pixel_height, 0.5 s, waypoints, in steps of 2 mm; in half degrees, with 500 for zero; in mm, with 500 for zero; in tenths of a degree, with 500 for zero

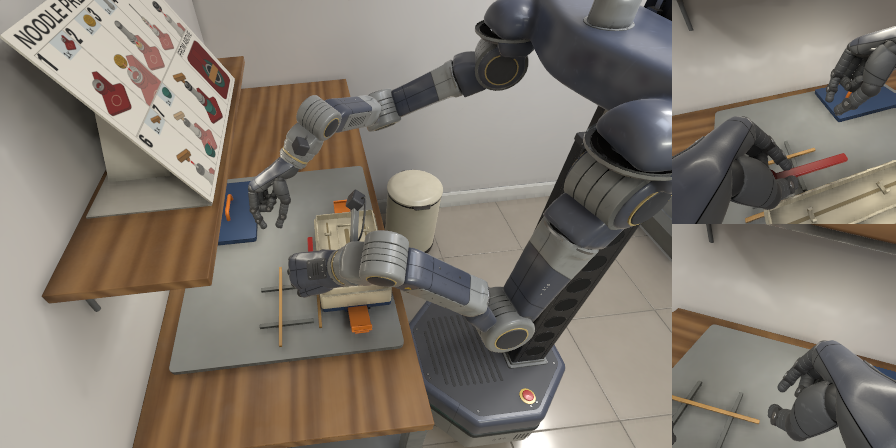R -167 585 582, 0 90 -44, -100 0 0, 7, tips 16 31 124, 15 63 126, 7 43 74, -10 40 66, -21 39 60. L -79 610 479, -6 83 56, 100 1 10, 0, tips 15 -37 125, 16 -59 125, 6 -45 65, -10 -41 58, -21 -41 53. Base. Camera 1534, -4 72 70, 100 5 0

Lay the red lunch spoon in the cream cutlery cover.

R270221475500500500501t500500500i500500500m500500500r500500500l499500500 L344245456500500500501t501493498i501506498m500500501r500500500l501500500 B500500500
